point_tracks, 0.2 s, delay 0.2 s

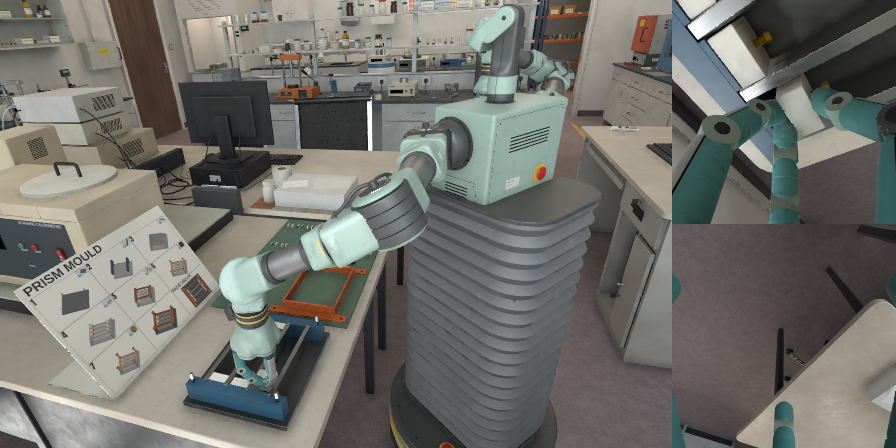R 509 -351 1358, 6 89 44, -97 -5 22, 142, tips 0 -82 147, 71 41 147, -71 41 147. L -147 310 799, 4 90 43, 29 -43 86, 11, tips 0 29 146, 5 -2 147, -5 -2 147. Base. Camera 692, -6 -89 -44
0: (488.5, 82.7, 1.305)
1: (510.1, 119.4, 1.340)
2: (459.7, 120.0, 1.376)
3: (0.000, -0.082, 0.147)
4: (0.071, 0.041, 0.147)
5: (-0.071, 0.041, 0.147)
10: (253.9, 330.8, 0.747)
11: (265.2, 372.0, 0.812)
12: (258.3, 383.7, 0.786)
13: (0.000, 0.029, 0.146)
14: (0.005, -0.002, 0.147)
15: (-0.005, -0.002, 0.147)
base: (0.000, 0.000, 0.000)

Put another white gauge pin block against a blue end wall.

0: (488.1, 82.7, 1.305)
1: (509.7, 119.5, 1.340)
2: (459.4, 120.0, 1.376)
10: (254.9, 337.3, 0.753)
11: (266.7, 376.3, 0.821)
12: (258.4, 390.8, 0.789)
13: (0.000, 0.015, 0.140)
14: (-0.016, 0.010, 0.132)
15: (0.015, 0.008, 0.132)
